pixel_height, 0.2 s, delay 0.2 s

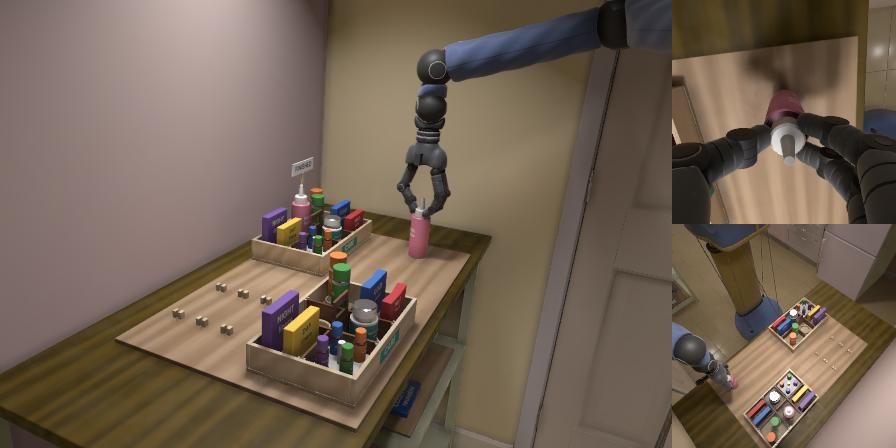R 249 422 1344, 1 100 -3, 81 -2 -59, 21, tips 0 -22 174, 15 21 177, -15 22 177. Base. Camera 568, 2 34 94, 100 -5 0

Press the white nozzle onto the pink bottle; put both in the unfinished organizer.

R419184218500506501485t500533484i500473489m500471488 B500500500
